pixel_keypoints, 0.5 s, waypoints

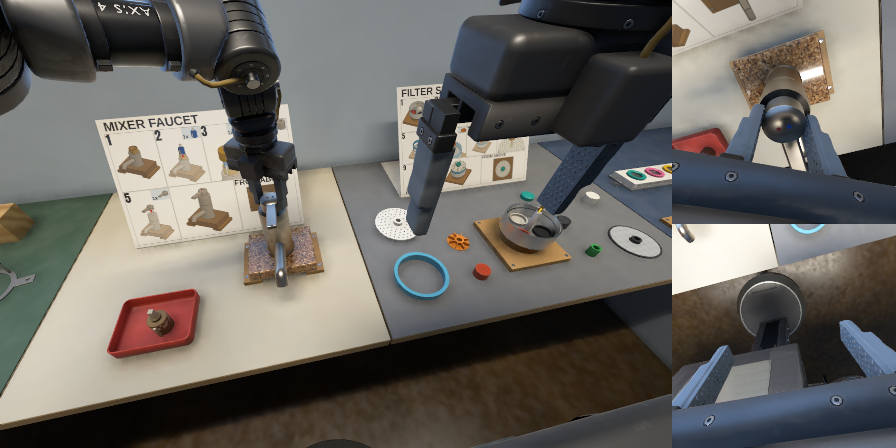R 122 -14 222, 0 70 71, 98 -14 14, 110. L -127 -47 545, 0 70 72, 95 23 -22, 41. Base. Camera 540, 0 -70 -71

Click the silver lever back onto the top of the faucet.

R748198504 L422376494452465491416454497 B500500500
